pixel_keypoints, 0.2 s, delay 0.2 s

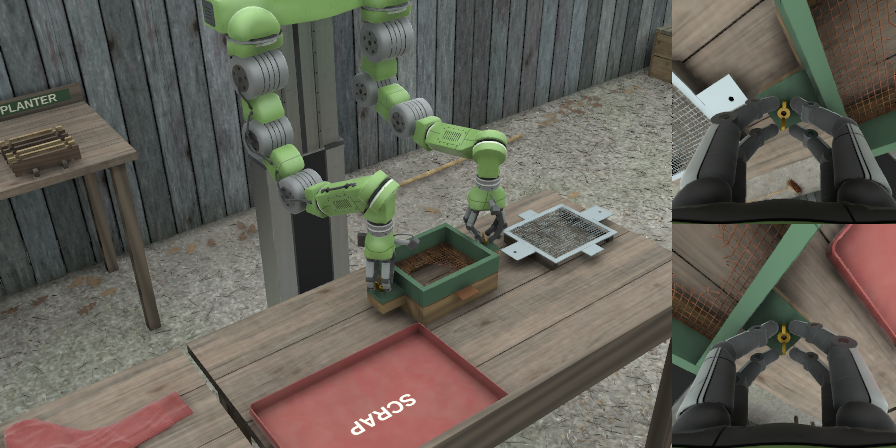R 109 141 1785, 5 85 53, -23 52 -82, 11, tips 19 -14 146, 18 13 146, -18 14 147, -18 -14 147. L 388 29 1938, 5 85 52, -100 7 -2, 11, tips 18 14 147, 18 -13 146, -18 -14 146, -18 14 146. Base. Camera 1150, -5 -85 -52

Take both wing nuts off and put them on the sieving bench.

R544524499545583497544590502t500508500i500494500m500492500r500508500 L649457499642517500650516500t500491500i500506500m500506500r500493500 B500500500
